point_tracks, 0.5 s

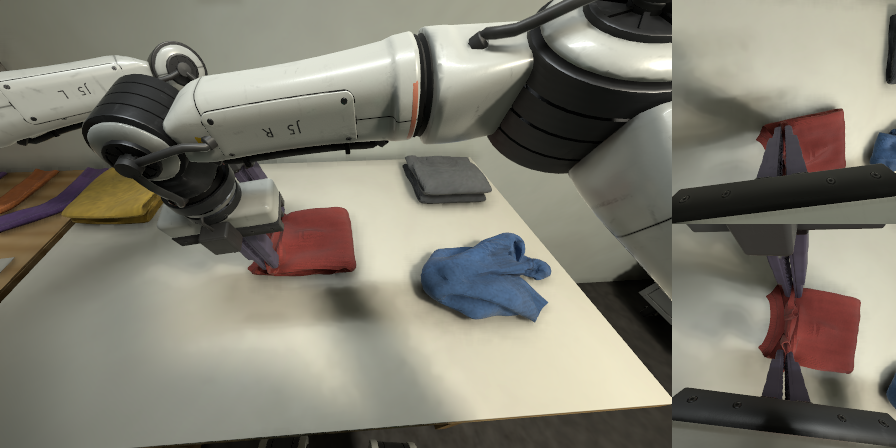R -113 60 412, 13 51 85, 99 -15 -6, 4. L -122 -27 497, 35 68 65, 94 -28 -20, 6. Base. Head 3 46. Camera 376, 0 -70 -72
0: (233.1, 221.4, 0.311)
1: (260.4, 259.7, 0.413)
2: (274.6, 257.7, 0.412)
10: (238.8, 159.2, 0.419)
11: (280.3, 207.6, 0.494)
12: (268.8, 211.5, 0.499)
base: (0.000, 0.000, 0.000)
head: (0.050, 0.798)

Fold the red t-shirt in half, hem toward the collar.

0: (232.2, 220.8, 0.309)
1: (254.6, 259.6, 0.412)
2: (277.9, 256.4, 0.410)
10: (238.9, 157.7, 0.417)
11: (281.4, 206.5, 0.492)
12: (265.3, 211.4, 0.499)
